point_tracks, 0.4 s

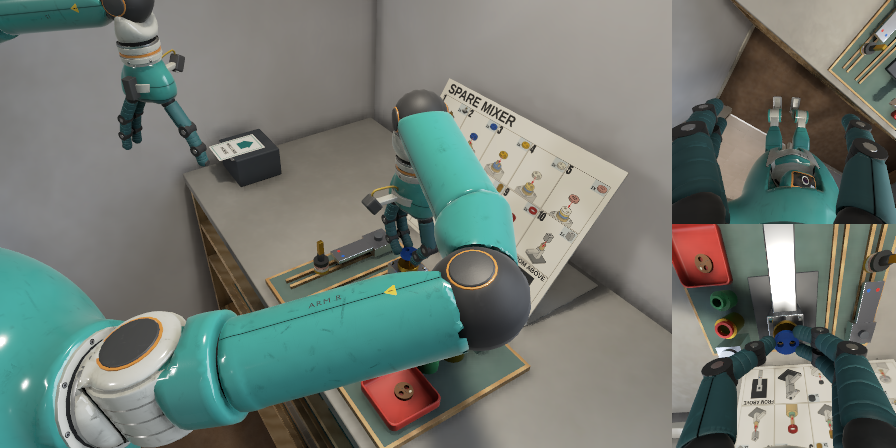R 117 43 844, 3 78 62, -48 -54 70, 19, tips 0 -18 145, 12 18 146, -12 20 146. L -278 -125 864, 3 78 62, 89 26 -37, 126, tips 0 75 145, 12 -74 147, -12 -74 147. Base. Camera 714, -3 -78 -62
0: (413.6, 187.7, 0.769)
1: (416.0, 256.9, 0.830)
2: (401.7, 242.8, 0.858)
3: (0.000, -0.018, 0.145)
4: (0.012, 0.018, 0.146)
5: (-0.012, 0.020, 0.146)
10: (146.2, 76.2, 0.789)
11: (200.2, 156.1, 0.837)
12: (130.6, 137.4, 0.891)
13: (0.000, 0.075, 0.145)
14: (0.012, -0.074, 0.147)
15: (-0.012, -0.074, 0.147)
base: (0.000, 0.000, 0.000)

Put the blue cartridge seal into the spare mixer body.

0: (413.3, 190.7, 0.773)
1: (413.1, 256.7, 0.839)
2: (404.1, 247.7, 0.856)
3: (0.000, -0.006, 0.140)
4: (0.012, 0.010, 0.144)
5: (-0.012, 0.010, 0.143)
10: (146.1, 76.2, 0.789)
11: (200.1, 156.1, 0.837)
12: (130.6, 137.4, 0.891)
